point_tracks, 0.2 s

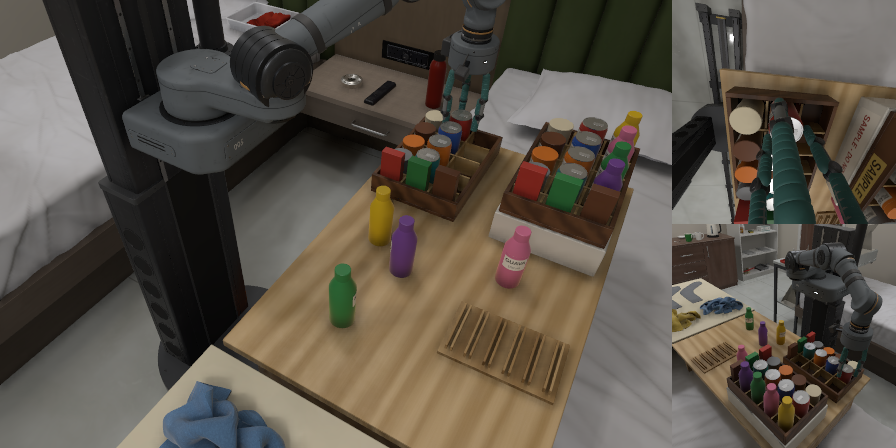R 295 -247 1252, 0 73 68, 95 -21 22, 61. Base. Camera 1562, 0 -73 -69
0: (468.5, 71.4, 1.170)
1: (444.1, 121.2, 1.243)
2: (475.0, 115.6, 1.261)
base: (0.000, 0.000, 0.000)

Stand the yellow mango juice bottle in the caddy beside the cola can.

0: (469.5, 59.7, 1.145)
1: (444.3, 110.9, 1.219)
2: (476.4, 105.8, 1.236)
